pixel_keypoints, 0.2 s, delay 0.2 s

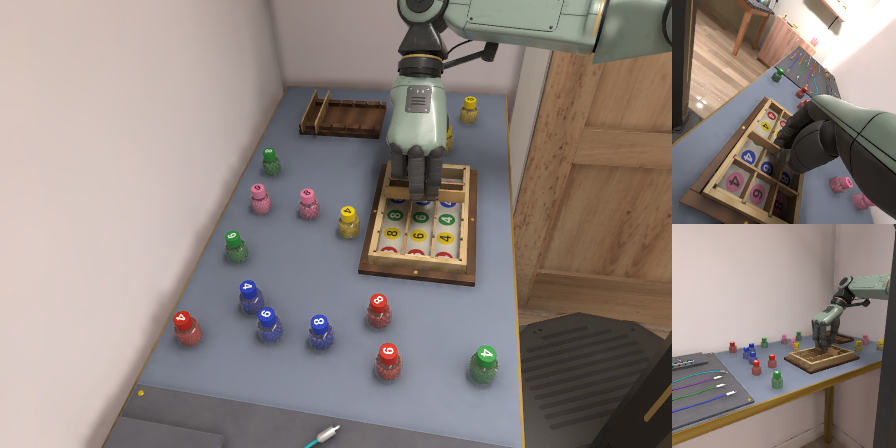R 136 -56 779, 6 75 66, -21 65 -73, 0, tips 20 47 148, 30 64 150, 9 64 150, -13 52 67. Base. Camera 574, -8 -70 -71

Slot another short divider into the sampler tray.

R591348507587442508586456504t502517494i498491496m498492496r500500500 B500500500
